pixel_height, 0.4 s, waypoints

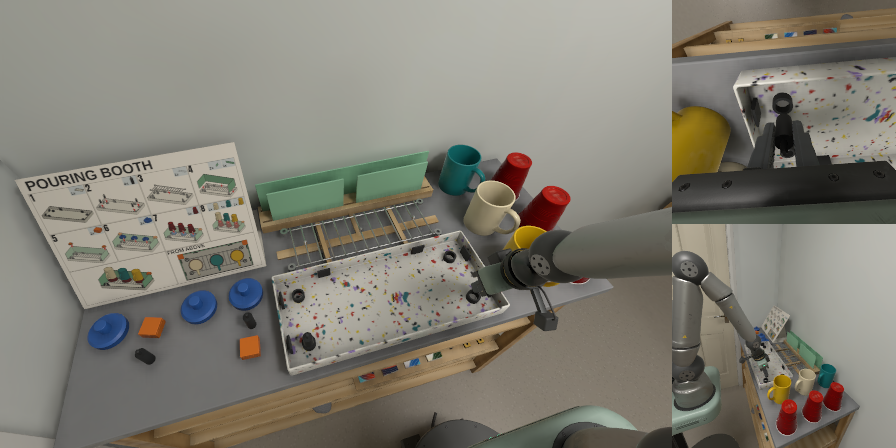R 304 610 318, -8 95 29, -96 0 -27, 19. Base. Camera 682, -1 78 62, 100 1 0

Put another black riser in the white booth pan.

R482286066498500499496 B500500500
